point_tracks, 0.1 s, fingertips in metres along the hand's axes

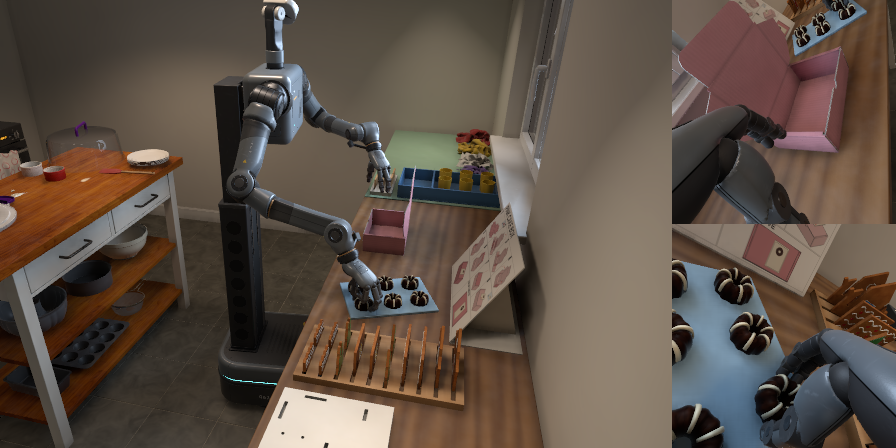R 85 230 1501, -6 89 45, 76 33 -56, 49, tips 17 14 124, 26 79 125, 6 80 125, -13 40 64. L 166 -162 2056, -2 90 44, -49 -39 78, 96, tips 16 13 122, 29 -105 124, 6 -107 125, -13 -40 67. Base. Camera 891, 2 -90 -44
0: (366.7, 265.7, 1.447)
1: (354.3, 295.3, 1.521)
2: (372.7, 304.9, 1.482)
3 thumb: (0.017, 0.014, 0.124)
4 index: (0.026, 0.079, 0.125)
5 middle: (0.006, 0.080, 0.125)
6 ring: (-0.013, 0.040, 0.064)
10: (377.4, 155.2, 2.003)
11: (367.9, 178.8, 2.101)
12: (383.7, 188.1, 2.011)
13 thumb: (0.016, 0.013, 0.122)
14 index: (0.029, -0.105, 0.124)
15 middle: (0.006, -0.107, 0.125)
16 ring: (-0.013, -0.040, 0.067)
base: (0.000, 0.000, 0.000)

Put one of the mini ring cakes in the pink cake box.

0: (367.2, 257.9, 1.436)
1: (356.7, 289.1, 1.504)
2: (371.1, 296.5, 1.474)
3 thumb: (0.017, 0.019, 0.123)
4 index: (0.026, 0.076, 0.125)
5 middle: (0.006, 0.076, 0.124)
6 ring: (-0.013, 0.040, 0.062)
10: (377.4, 155.2, 2.003)
11: (367.9, 178.8, 2.101)
12: (383.6, 188.1, 2.011)
13 thumb: (0.017, 0.013, 0.122)
14 index: (0.029, -0.106, 0.124)
15 middle: (0.006, -0.108, 0.125)
